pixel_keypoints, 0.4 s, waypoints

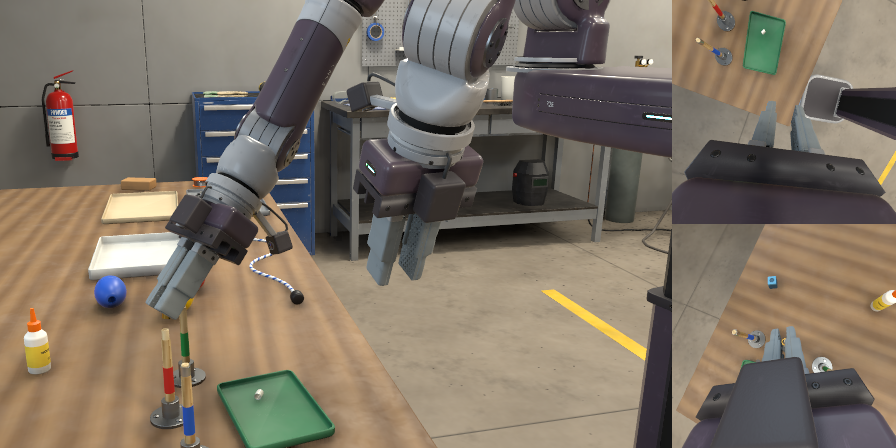R -188 87 732, -48 84 -26, -70 -19 69, 9. L 56 38 618, -15 82 55, 90 -11 41, 24. Camera 422, 0 -96 -27

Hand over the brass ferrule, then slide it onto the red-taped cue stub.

R386499506336637509327630501 L586390500
